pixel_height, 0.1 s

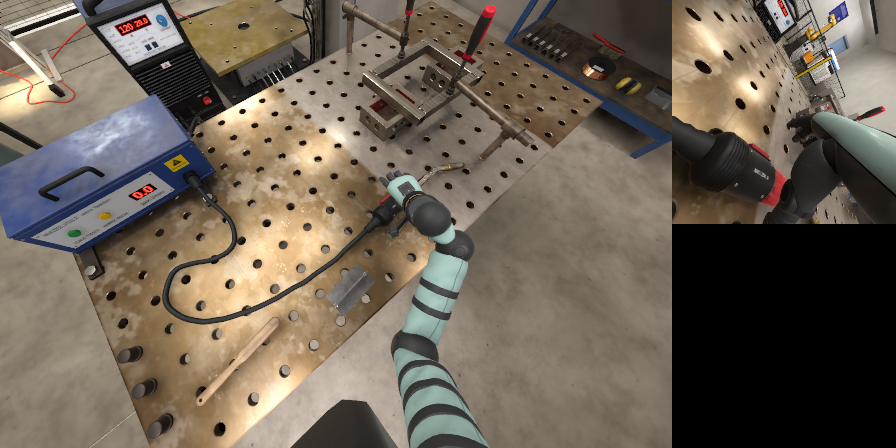R 196 625 332, 29 92 27, -48 -10 87, 96, tips 12 -19 120, 28 127 113, 5 115 125, -17 114 120, -38 95 107. Camera 718, 0 93 36, 100 0 0

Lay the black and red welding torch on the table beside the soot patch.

R397194119504509502500t500500500i500500500m500500501r500500500l499502500
